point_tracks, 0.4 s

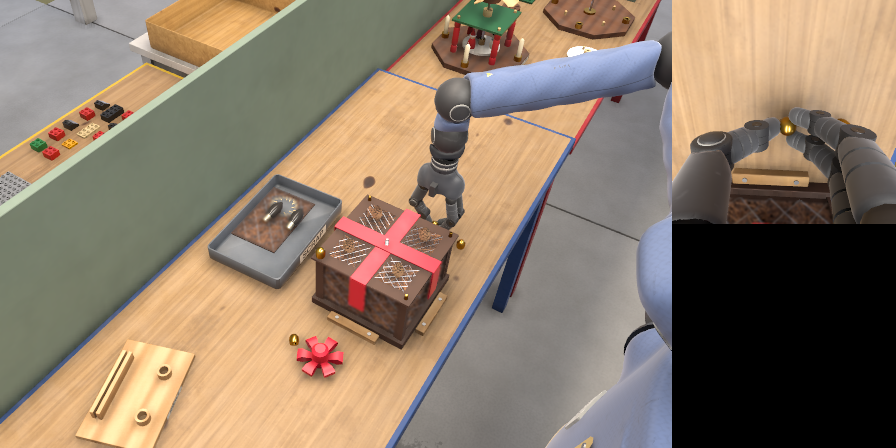R 236 -6 1576, -2 70 71, 85 39 -36, 7, tips 0 -15 176, 15 15 177, -15 14 177. Base. Camera 1161, 2 -70 -72
0: (439.2, 184.0, 1.490)
1: (427.4, 218.6, 1.581)
2: (437.4, 222.9, 1.571)
3: (0.000, -0.015, 0.176)
4: (0.015, 0.015, 0.177)
5: (-0.015, 0.014, 0.177)
base: (0.000, 0.000, 0.000)

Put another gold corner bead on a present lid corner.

0: (439.5, 178.2, 1.476)
1: (429.0, 214.0, 1.566)
2: (436.5, 217.2, 1.559)
3: (0.000, -0.006, 0.172)
4: (0.015, 0.008, 0.175)
5: (-0.015, 0.006, 0.174)
